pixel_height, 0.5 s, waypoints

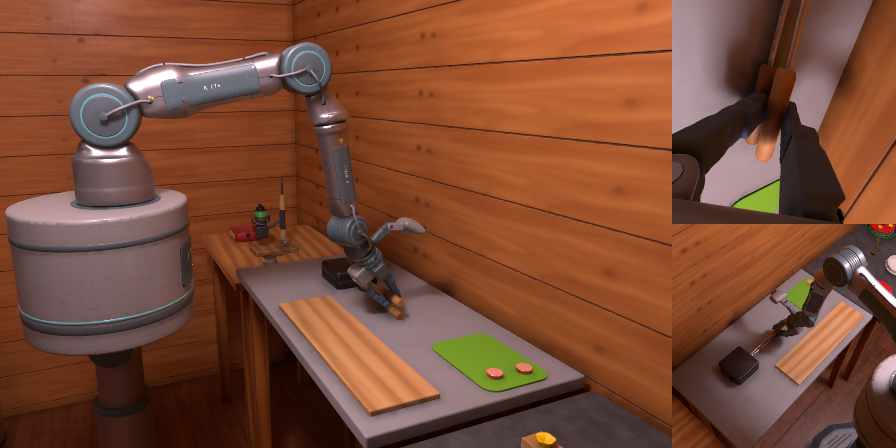R 148 519 1311, 49 79 36, 74 -60 31, 21. Base. Camera 568, 0 24 97, 100 0 0

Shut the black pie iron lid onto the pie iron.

R393293049500500500515 B500500500
